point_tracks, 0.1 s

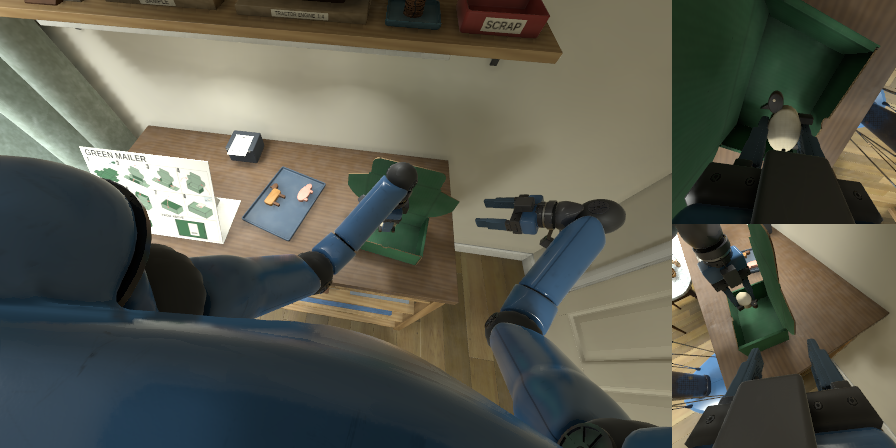R 419 -31 714, -63 -7 77, 55 -74 38, 64. L 163 -8 828, 0 49 87, -10 87 -48, 42. Base. Camera 833, 0 -49 -87
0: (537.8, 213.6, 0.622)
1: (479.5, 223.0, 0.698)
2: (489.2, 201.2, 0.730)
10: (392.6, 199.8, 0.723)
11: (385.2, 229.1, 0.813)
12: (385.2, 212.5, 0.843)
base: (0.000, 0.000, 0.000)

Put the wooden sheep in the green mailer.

0: (537.9, 213.7, 0.622)
1: (479.5, 223.0, 0.698)
2: (489.2, 201.2, 0.730)
10: (409.0, 204.1, 0.728)
11: (398.5, 231.4, 0.820)
12: (400.7, 217.9, 0.845)
